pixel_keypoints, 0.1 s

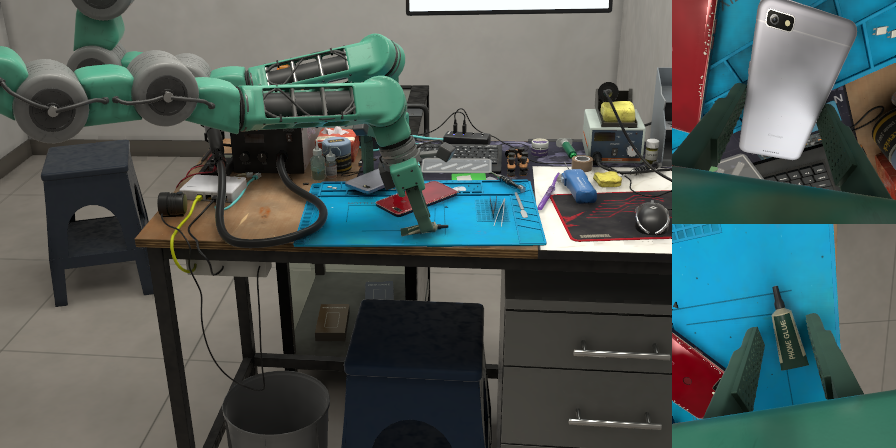R 163 0 1625, 35 85 39, 0 42 -91, 43. L 95 -100 1835, 5 91 42, -68 -28 68, 71. Base. Camera 707, -5 -91 -42

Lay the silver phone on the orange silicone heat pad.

R567391493 L544322493531400492560414495 B500500500
